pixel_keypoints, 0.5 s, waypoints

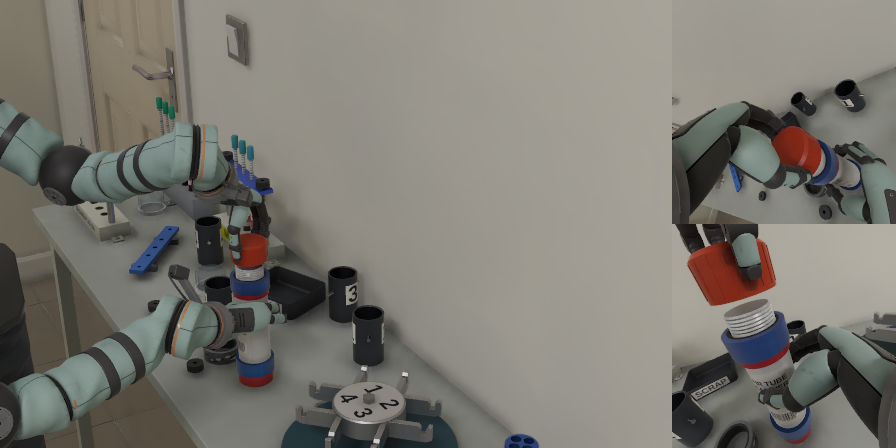R -126 137 1596, -6 10 99, 100 -5 6, 41, tips 14 13 104, 18 67 105, 5 67 106. L -129 31 1555, 2 91 41, -47 37 -80, 45, tips 14 -9 105, 19 -67 105, 4 -66 105. Base. Camera 1712, -2 -91 -41

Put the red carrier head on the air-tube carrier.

R414634501401638501431636500t503542483i499471491m500485497 L406417502402540505421521498t504457485i498528492m500517495 B500500500
